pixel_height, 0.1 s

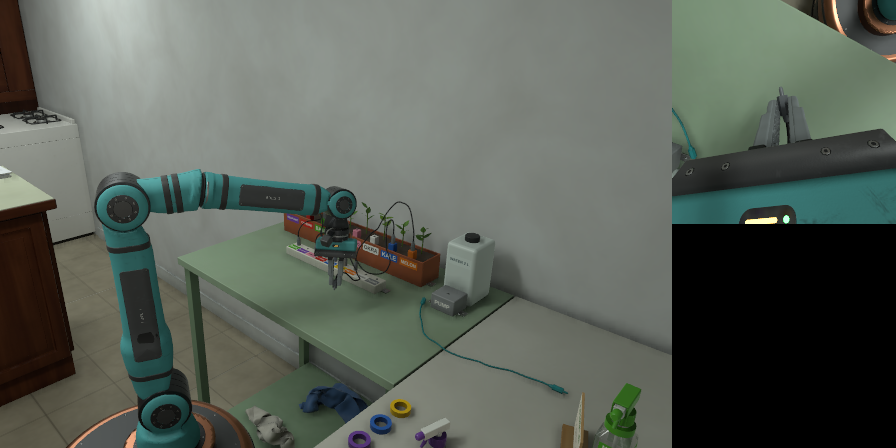R 7 706 1329, -2 98 -19, -99 0 12, 12. Base. Camera 816, 0 37 93, 100 -1 0

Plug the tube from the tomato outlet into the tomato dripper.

R338263132529509496488 B500500500
